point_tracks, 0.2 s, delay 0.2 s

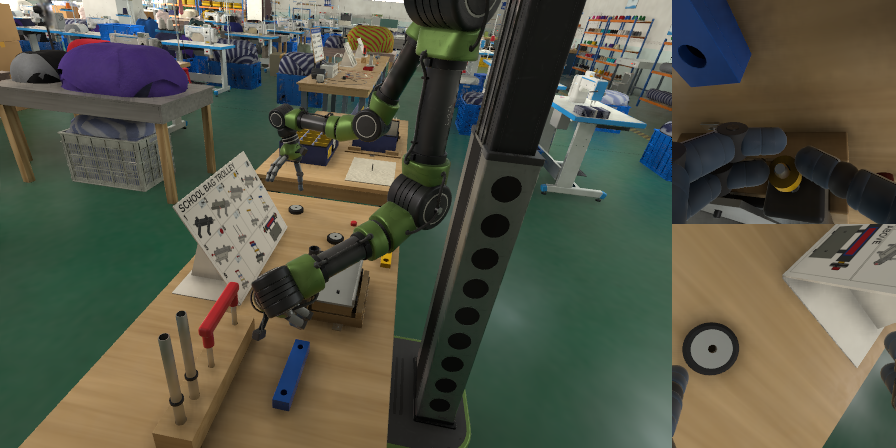R -182 -151 1401, -17 98 -5, -66 -15 -74, 126, tips 0 -75 145, 12 74 147, -12 74 146. L -100 222 902, 30 52 80, -86 -21 46, 10, tips 0 15 129, 12 -7 130, -12 -16 131. Base. Camera 685, 7 -87 -49
0: (291.0, 149.7, 1.407)
1: (299.7, 186.1, 1.455)
2: (269.5, 176.8, 1.347)
3: (0.000, -0.075, 0.145)
4: (0.012, 0.074, 0.147)
5: (-0.012, 0.074, 0.146)
10: (270.6, 299.1, 0.806)
11: (287.6, 315.3, 0.909)
12: (297.9, 319.4, 0.895)
13: (0.000, 0.015, 0.129)
14: (0.012, -0.007, 0.130)
15: (-0.012, -0.016, 0.131)
base: (0.000, 0.000, 0.000)

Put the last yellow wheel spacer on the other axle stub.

0: (291.1, 149.7, 1.408)
1: (299.8, 186.1, 1.455)
2: (269.6, 176.8, 1.348)
10: (274.6, 290.5, 0.827)
11: (290.6, 309.2, 0.928)
12: (300.2, 312.8, 0.915)
14: (0.012, -0.008, 0.130)
15: (-0.012, -0.014, 0.130)
